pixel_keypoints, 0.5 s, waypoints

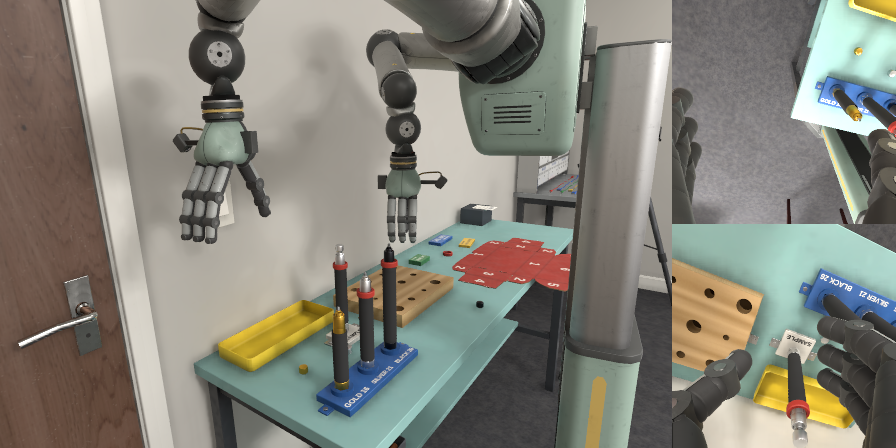R 157 16 1016, 4 96 27, -22 27 -94, 50, tips 0 -34 145, 23 33 146, 0 34 147, -23 33 146. L -157 -9 673, 4 97 26, 48 -24 84, 126, tips 0 76 145, 23 -74 147, 0 -74 147, -23 -74 147. Base. Camera 524, -4 -97 -26

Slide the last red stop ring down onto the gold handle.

R567433500568502503565515496t500500500i500500500m500500500r500500500 L391371499428475499364507499 B495498500
